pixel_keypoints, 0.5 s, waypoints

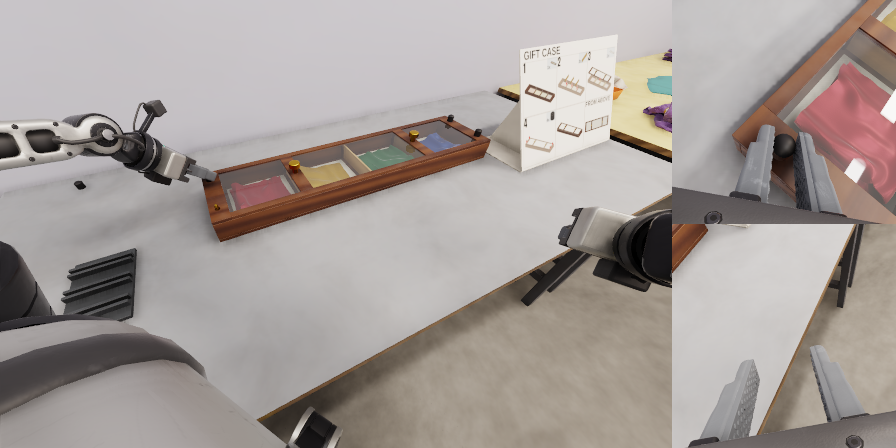R 354 23 369, 37 1 93, 87 35 -35, 42. L -293 -114 597, 39 11 92, 83 39 -40, 17. Base. Head 30 45. Camera 418, 0 -71 -71

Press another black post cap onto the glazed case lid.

R814531500726511500779536499 L320402514377431515369425509 B500500500
